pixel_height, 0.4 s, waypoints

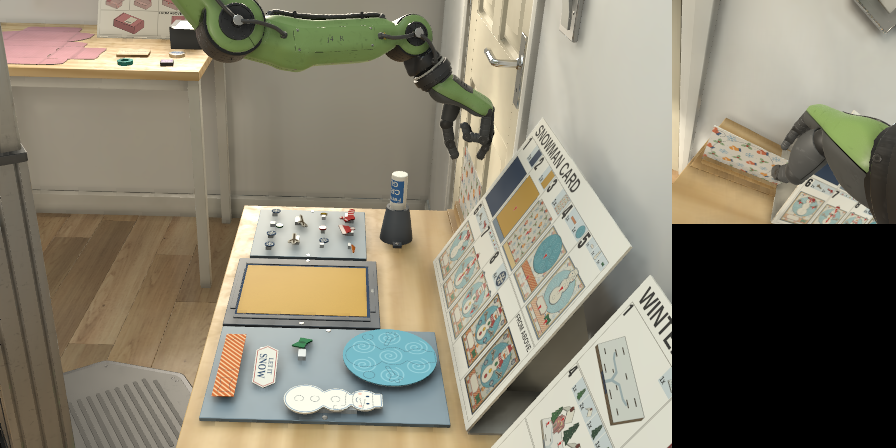R 235 478 1239, 5 100 -3, 99 -6 -15, 16, tips 15 25 125, 15 69 126, 6 43 74, -10 40 66. Base. Camera 645, 1 45 89, 100 -2 0

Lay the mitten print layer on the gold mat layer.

R466150168501501501501t500500500i500500500m500501500r500500500 B523500506
